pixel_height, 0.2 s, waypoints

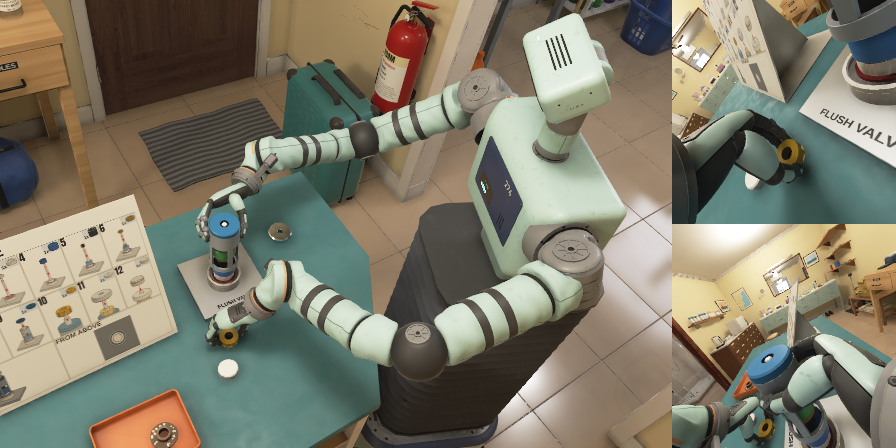R -77 935 735, 19 27 -94, -98 -1 -20, 52, tips 13 8 104, 18 72 105, 3 73 105. L -52 1092 602, 0 100 0, 94 0 33, 31, tips 12 -18 104, 18 -61 105, 3 -62 105. Base. Camera 1105, 11 76 64, 99 -15 0

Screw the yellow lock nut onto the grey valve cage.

R224238154500500500486t501517498i500490499m500493499 L228331026500500500485t501489498i500508499m500505499 B500500500
